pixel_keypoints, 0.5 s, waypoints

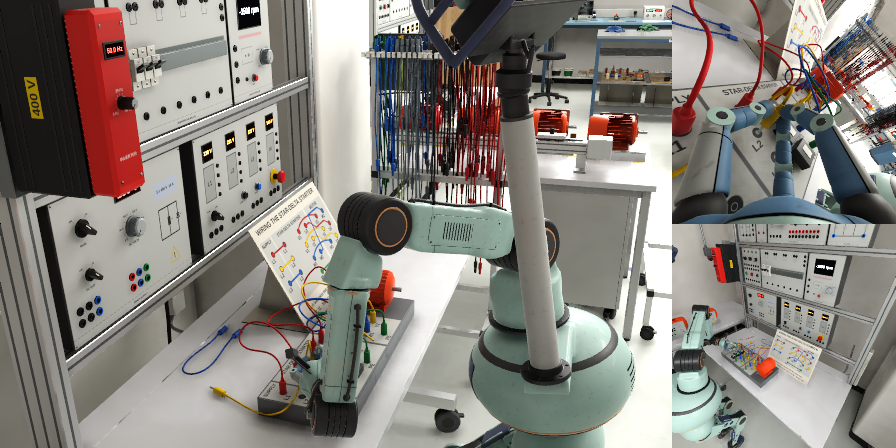R -41 284 1444, -15 -21 97, 96 -27 9, 6, tips 0 -22 146, 5 1 147, -6 2 147. Base. Camera 881, -3 -93 -36

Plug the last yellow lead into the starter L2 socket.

R488737507473704506488698506t500511495i481491487m518490487 B500500500
